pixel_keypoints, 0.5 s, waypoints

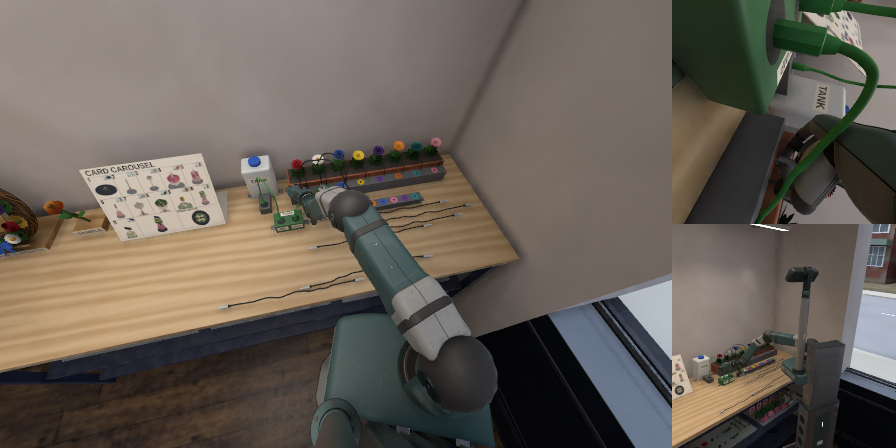R -150 -159 1085, 18 -44 88, -96 -27 6, 0, tips 12 36 105, 19 57 107, 7 45 63. Base. Head 10 57. Camera 894, 0 -54 -84

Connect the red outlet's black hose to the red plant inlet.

R457459498469447498462444500t505494502i499507500m499500508 B500500500
